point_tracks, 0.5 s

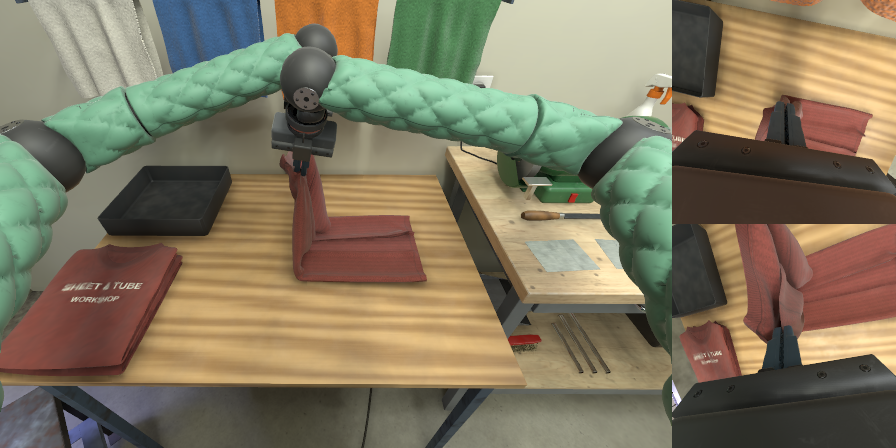R -73 -115 637, -17 47 87, 98 13 12, 2. L -74 -239 778, -16 47 87, 99 12 12, 2. Base. Head 0 41. Camera 1434, 0 -75 -66
0: (304.4, 124.3, 0.533)
1: (294.4, 167.0, 0.636)
2: (305.2, 168.6, 0.639)
10: (309.9, 88.2, 0.673)
11: (310.0, 129.1, 0.779)
12: (301.3, 127.8, 0.776)
base: (0.000, 0.000, 0.000)
head: (0.002, 0.716)

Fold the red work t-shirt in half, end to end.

0: (313.7, 129.7, 0.539)
1: (301.4, 170.5, 0.641)
2: (311.3, 172.1, 0.644)
10: (317.1, 92.5, 0.679)
11: (314.8, 132.4, 0.785)
12: (307.0, 131.0, 0.782)
base: (0.000, 0.000, -0.001)
head: (0.005, 0.717)
